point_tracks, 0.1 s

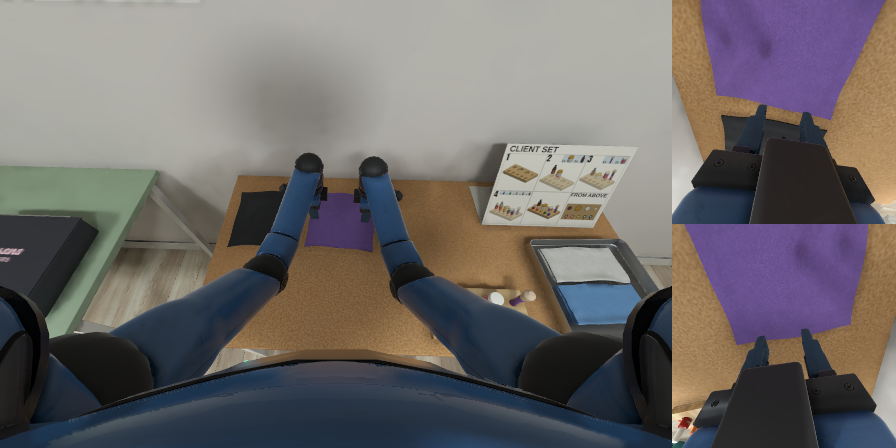R 103 -41 889, 0 48 88, 8 -88 48, 48. L -73 -54 896, 1 47 88, -8 88 -47, 49. Base. Head 0 58. Camera 827, 0 -53 -85
0: (368.1, 191.3, 0.784)
1: (364.0, 219.8, 0.873)
2: (364.5, 203.2, 0.906)
10: (311.6, 187.8, 0.790)
11: (313.4, 216.3, 0.880)
12: (315.7, 199.8, 0.912)
base: (0.000, 0.000, 0.000)
head: (0.000, 1.011)

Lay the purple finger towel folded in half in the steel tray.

0: (367.2, 192.4, 0.820)
1: (363.5, 220.7, 0.905)
2: (364.0, 205.1, 0.941)
10: (313.3, 188.3, 0.828)
11: (314.7, 216.6, 0.914)
12: (317.0, 201.2, 0.948)
head: (-0.001, 1.011)
